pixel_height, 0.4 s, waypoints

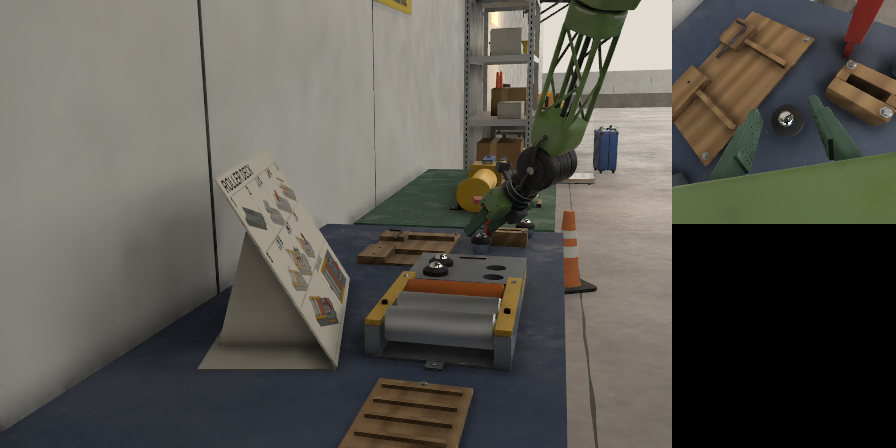R 310 332 1469, -40 67 63, 85 0 53, 61. Base. Camera 384, -1 21 98, 100 3 0

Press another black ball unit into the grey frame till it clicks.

R478236036501500499500 B500500500
